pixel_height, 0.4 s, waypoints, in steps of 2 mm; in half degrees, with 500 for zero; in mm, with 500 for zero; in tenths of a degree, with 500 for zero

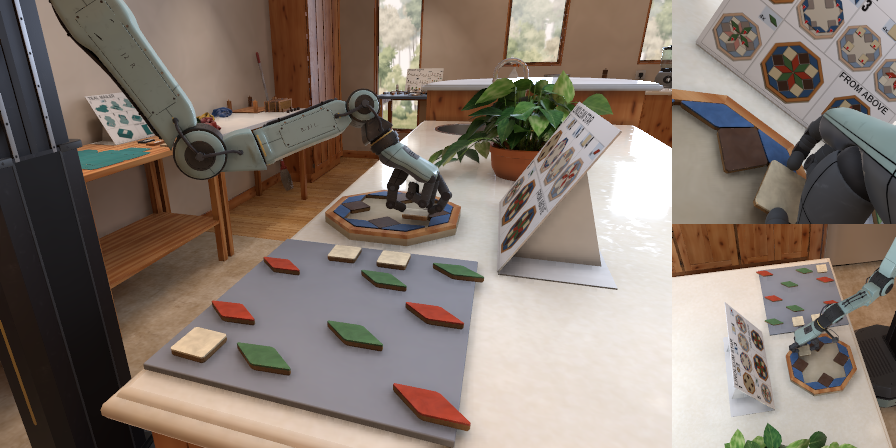R 172 339 936, -1 100 0, 94 0 -34, 30, tips 22 23 130, 22 90 131, 8 54 76, -14 52 68. Base. Camera 1297, -1 36 93, 100 3 0

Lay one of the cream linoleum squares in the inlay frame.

R415215476501501500485t500506498i501494498m500500500r500500500 B500500500
